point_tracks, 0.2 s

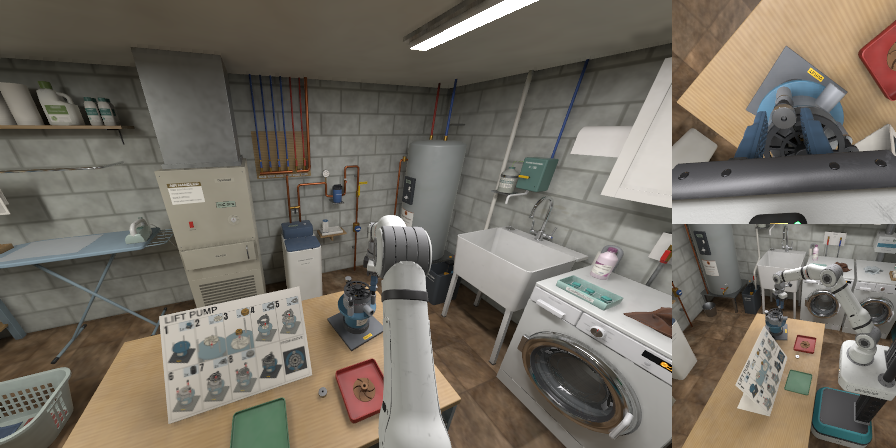R 150 236 880, 0 92 39, -31 37 -88, 36. Base. Camera 780, 0 -92 -39
0: (375.2, 256.8, 0.833)
1: (374.2, 278.9, 0.904)
2: (371.9, 287.5, 0.856)
base: (0.000, 0.000, 0.000)

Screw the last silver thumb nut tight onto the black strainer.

0: (372.6, 255.8, 0.808)
1: (370.8, 278.0, 0.883)
2: (370.2, 288.1, 0.828)
base: (0.000, 0.000, -0.001)
